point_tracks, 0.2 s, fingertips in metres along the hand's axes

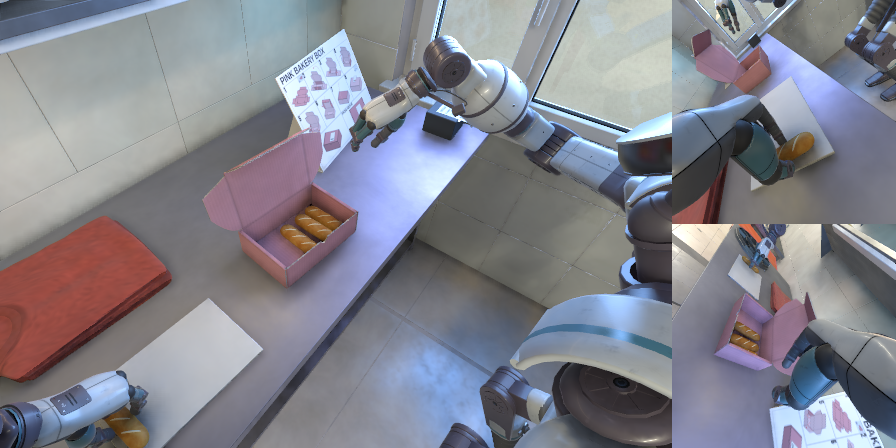R 75 -199 921, -31 44 84, -86 24 -45, 22, tips 22 29 153, 23 87 155, 8 54 93. L -366 334 635, -9 63 77, -59 59 -55, 16, tips 21 -32 153, 23 -82 154, 8 -55 80. Camera 738, 4 -68 -73
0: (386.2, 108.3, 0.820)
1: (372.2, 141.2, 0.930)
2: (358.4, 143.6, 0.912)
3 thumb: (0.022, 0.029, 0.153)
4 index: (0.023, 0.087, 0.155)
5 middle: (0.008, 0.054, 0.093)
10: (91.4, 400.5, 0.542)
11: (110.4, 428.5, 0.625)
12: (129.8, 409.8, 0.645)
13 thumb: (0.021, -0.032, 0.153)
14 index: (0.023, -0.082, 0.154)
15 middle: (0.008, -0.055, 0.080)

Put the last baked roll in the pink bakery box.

0: (386.3, 108.3, 0.820)
1: (372.2, 141.2, 0.930)
2: (358.5, 143.6, 0.912)
4 index: (0.022, 0.087, 0.154)
10: (88.8, 398.6, 0.536)
11: (112.5, 423.1, 0.623)
12: (124.1, 412.0, 0.634)
13 thumb: (0.022, -0.039, 0.151)
14 index: (0.024, -0.075, 0.152)
15 middle: (0.008, -0.056, 0.078)
